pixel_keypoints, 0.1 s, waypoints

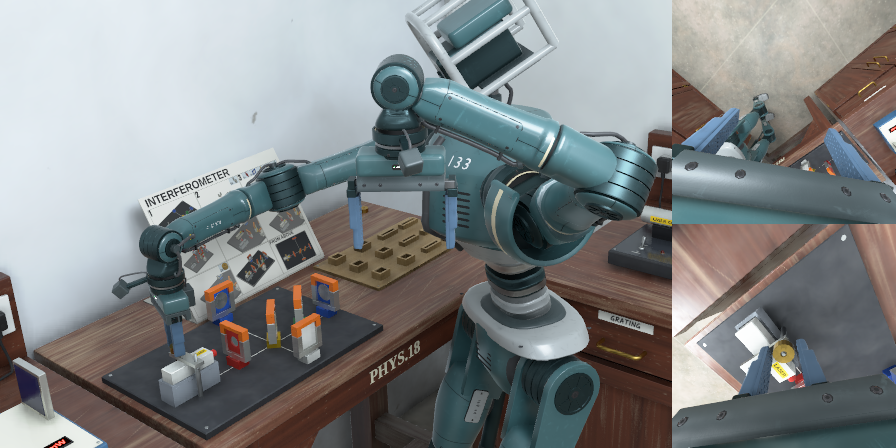R -302 228 1771, 6 92 39, -43 -32 84, 33. L 90 18 1235, 7 93 37, -99 1 15, 110. Base. Camera 1824, -7 -92 -38

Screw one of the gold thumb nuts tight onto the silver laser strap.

R332594500351681508329676492 L563389500518519500616518500 B500500500
